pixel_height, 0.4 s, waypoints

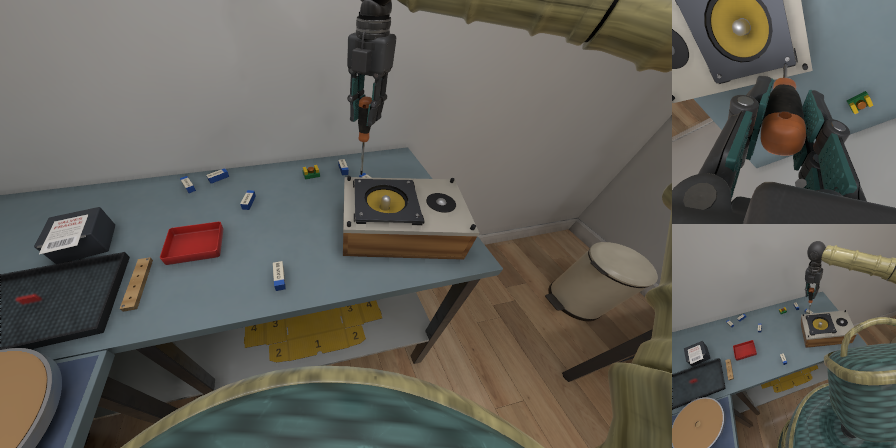R 69 257 604, 0 100 0, -84 0 54, 31. Base. Head 3 46. Camera 569, 0 72 70, 100 0 0

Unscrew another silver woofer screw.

R365111311500600500491
